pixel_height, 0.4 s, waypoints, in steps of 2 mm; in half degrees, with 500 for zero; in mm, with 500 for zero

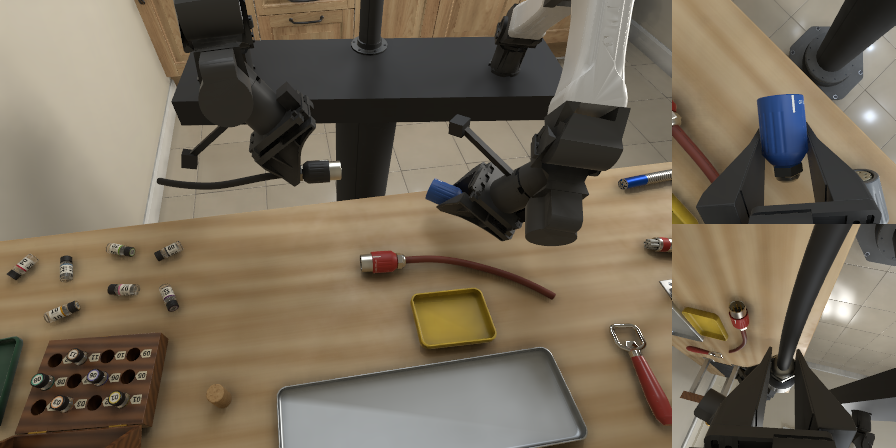R -73 433 403, 60 79 -8, -11 17 98, 23. L 191 504 412, -36 89 28, 53 -6 85, 39. Camera 1344, -1 82 58, 100 1 0

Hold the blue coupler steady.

R344175450520495495490 L471174440523455488490
